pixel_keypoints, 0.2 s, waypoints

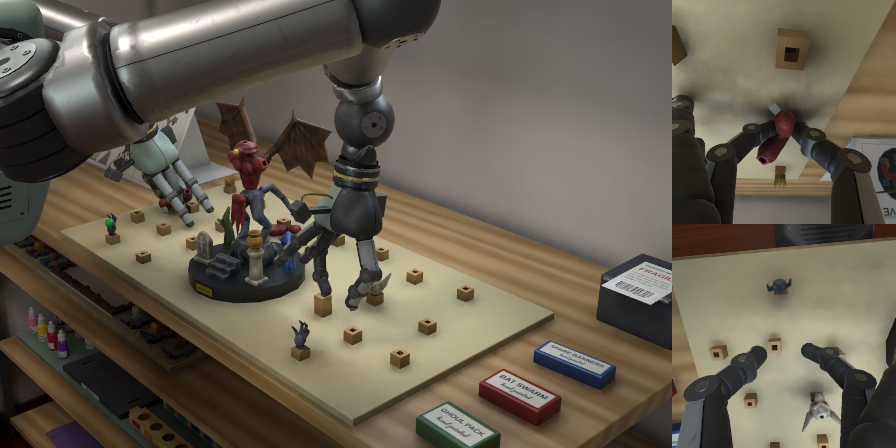R 5 90 1214, -14 95 27, -67 -29 69, 34, tips 0 -26 144, 23 102 129, 0 25 147, -23 102 129. L -304 -43 1670, 22 77 60, -69 -31 66, 10, tips 0 15 144, 23 -89 140, 0 -12 146, -23 -89 140. Base. Camera 638, 0 -92 -39

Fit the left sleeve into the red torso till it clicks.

R515470500517609499488587501t500500500i500500500m500500500r500499500 L309358484330438483336442486t500486494i500507504m500521490r500503502 B500499500
